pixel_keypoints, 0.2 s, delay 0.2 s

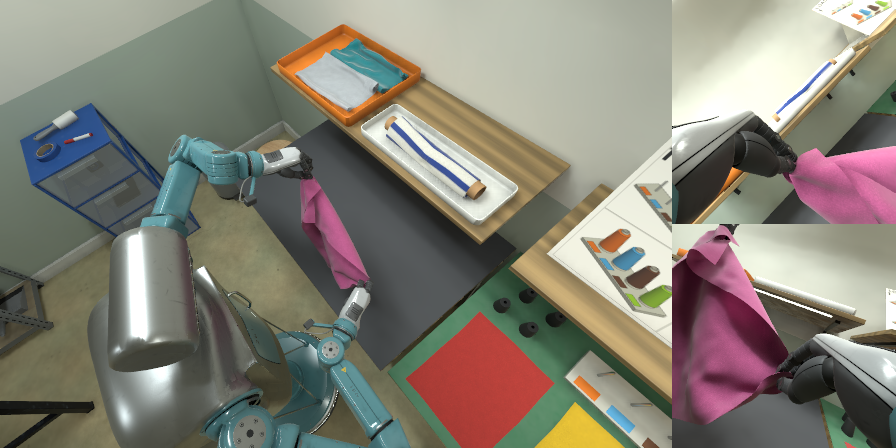R 71 183 919, 21 -22 95, 53 -79 -29, 0, tips 14 51 120, 22 53 124, 4 58 126. L -75 -131 840, 50 26 83, -74 62 25, 0, tips 12 -42 125, 22 -48 125, 3 -50 127. Base. Camera 1073, -13 -49 -86

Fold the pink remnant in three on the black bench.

R521611543524588538528581538t505520489i497482491m501488494 L453396557476426551482419552t508462480i496523487m502516491 B500500500
